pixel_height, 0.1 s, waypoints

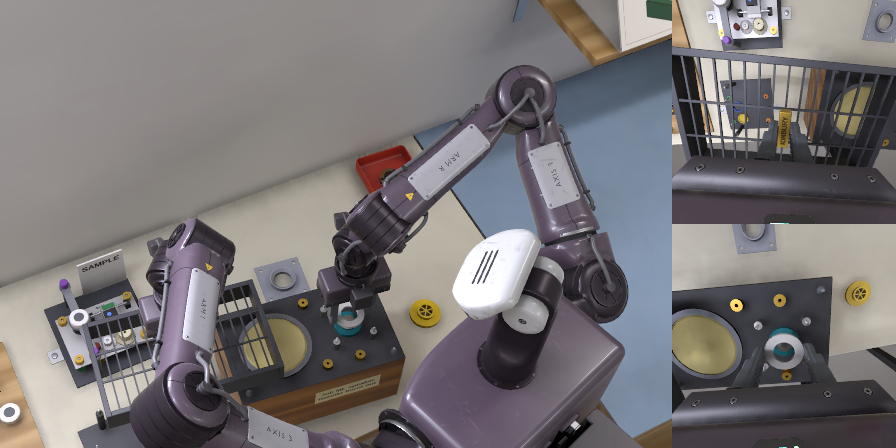R 128 1613 960, 0 100 0, 94 0 34, 51. L -141 1557 863, 0 100 0, 94 0 34, 14. Base. Camera 1802, 5 82 58, 100 -7 0

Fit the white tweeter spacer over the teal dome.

R349312183500500499498 L181339246500499500486 B500500500
